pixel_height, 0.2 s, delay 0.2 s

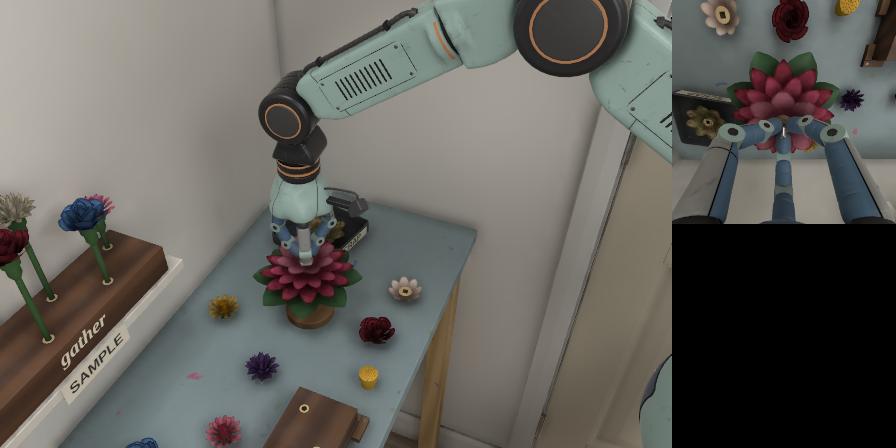R -69 653 710, -1 100 0, -82 -1 -57, 7, tips 0 -11 145, 10 5 146, -11 6 146. Base. Camera 790, -2 65 76, 100 3 0

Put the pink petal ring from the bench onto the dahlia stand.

R304251136500500500513t500493502i506504501m496504501
